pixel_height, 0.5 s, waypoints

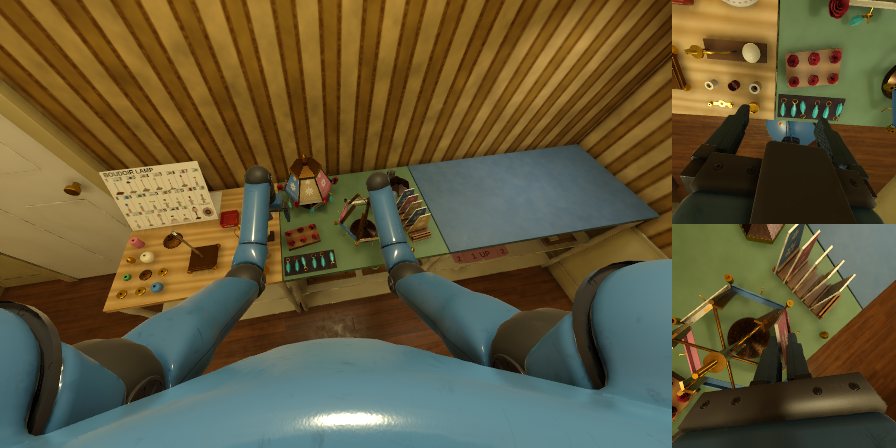R 206 744 554, 32 91 25, 92 -23 -33, 13. L -239 729 490, 0 100 0, 100 0 6, 94. Base. Camera 983, 0 84 54, 100 0 0

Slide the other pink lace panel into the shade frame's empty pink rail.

R381205239500500500500 L274217254500500500500
